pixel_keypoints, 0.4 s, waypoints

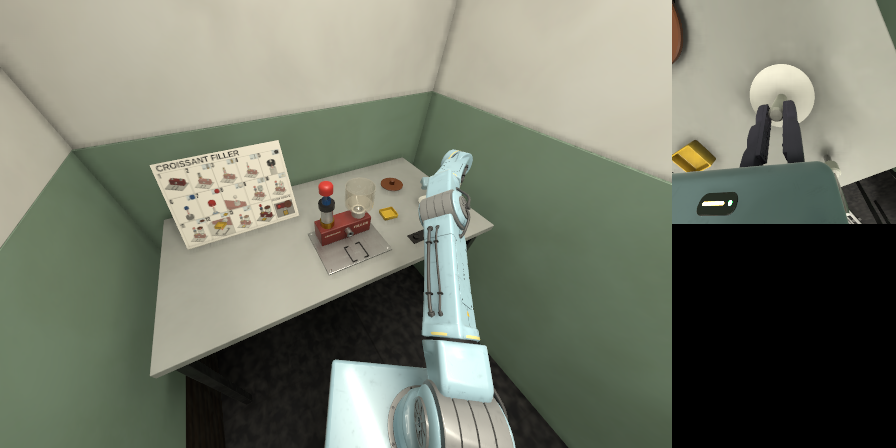R 418 -133 961, 1 39 92, 100 1 -2, 14. Base. Head 5 45. Camera 647, 0 -70 -71

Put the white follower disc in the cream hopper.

R611420482596446484601446484 B500500500 E500500
